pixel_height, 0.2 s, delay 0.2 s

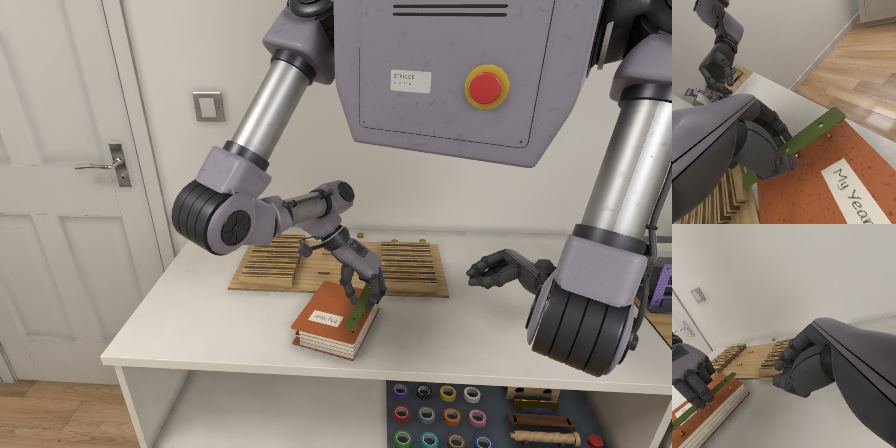R 280 536 780, -81 53 25, 16 -20 97, 4, tips 15 37 125, 21 57 125, 5 57 125, -12 57 122, -30 58 110. L 47 601 792, 3 100 0, -93 3 38, 19, tips 15 -30 124, 22 -64 125, 5 -63 126, -12 -42 56, -28 -39 51. Base. Camera 690, -1 46 89, 100 2 0

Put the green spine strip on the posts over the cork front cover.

R474277154t500500500i500500500m500499500r500500500l500500500 L361301086500502500485t501486496i500506498m500508497r500500500l500500500 B500500500
